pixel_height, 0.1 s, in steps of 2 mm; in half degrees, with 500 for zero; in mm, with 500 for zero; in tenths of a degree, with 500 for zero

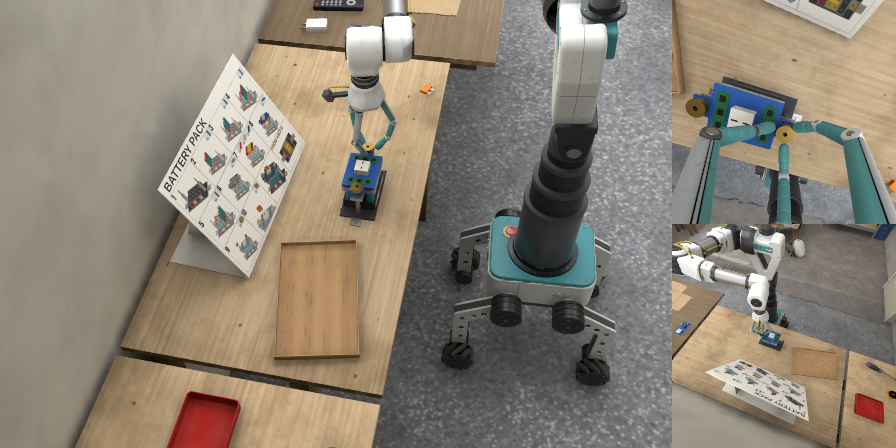R -1 1275 1214, 1 100 0, 43 -1 90, 29, tips 0 -21 199, 18 10 200, -18 10 200. Base. Camera 2176, -5 79 61, 100 6 0

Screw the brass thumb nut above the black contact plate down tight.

R367145450500499500500t500500500i500500500m501500500 B500500500
